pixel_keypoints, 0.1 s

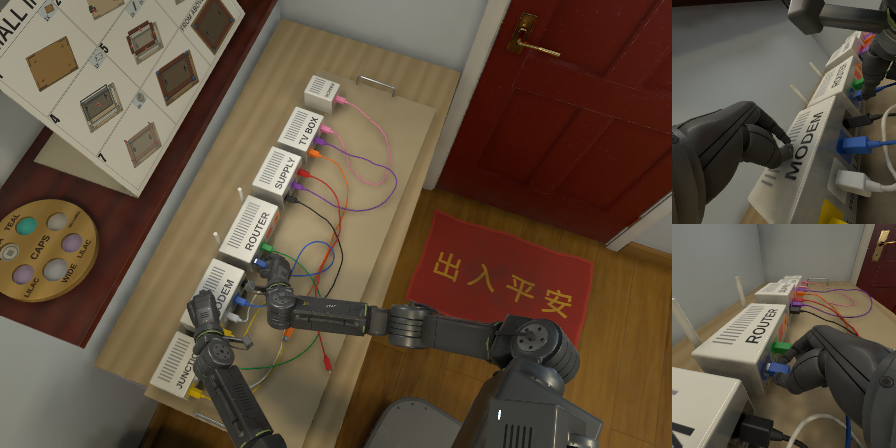R -191 105 1420, -60 -3 80, 48 -81 34, 3, tips 11 31 104, 13 54 106, 6 38 52, -9 36 47, -18 35 43. L -303 185 1327, -18 -6 98, 26 96 10, 0, tips 13 -36 101, 13 -50 106, 5 -37 63, -8 -34 56, -18 -33 50. Base. Camera 1397, 3 -41 -91

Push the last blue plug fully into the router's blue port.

R450563502423564501429550503t500499500i500501500m500500500r500499500l500500500 L373630509379632509372600507t506541503i500500500m500500500r500500500l500500499 B500500501
